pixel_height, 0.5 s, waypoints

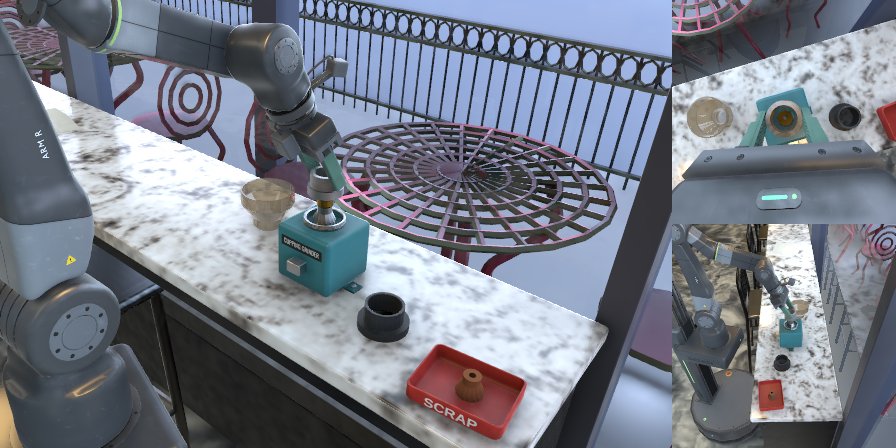R 2 391 847, 37 88 30, 63 0 -78, 49. Camera 574, 2 49 87, 100 -4 0

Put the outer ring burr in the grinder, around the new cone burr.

R324183168500500499490
